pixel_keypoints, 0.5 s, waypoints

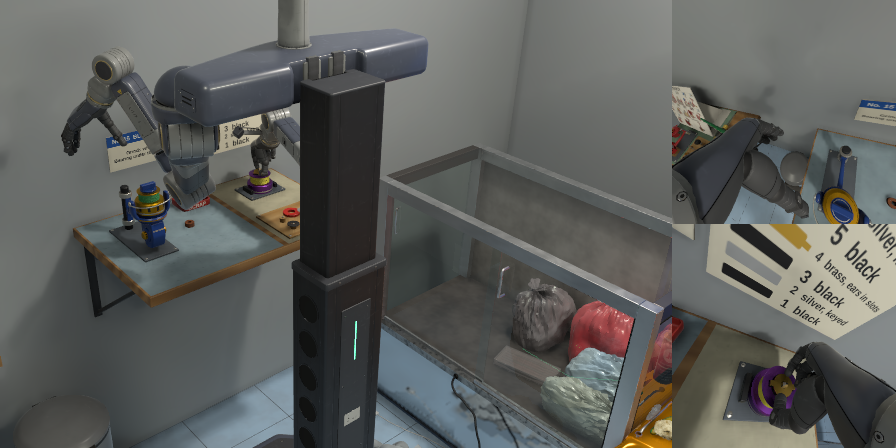R -225 -152 2254, -4 88 47, -37 -44 82, 16, tips 17 24 107, 17 67 108, 6 44 66, -10 41 59, -22 40 54. L -555 -188 1776, 14 74 66, 99 -5 -15, 96, tips 15 12 123, 21 -106 124, 4 -106 125, -13 -107 122, -28 -104 102. Base. Camera 987, 2 -88 -47

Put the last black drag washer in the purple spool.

R427362484429425482425415487t499491500i499511500m500500506r500500504l500500503 L245314500287376500240381500 B501500500
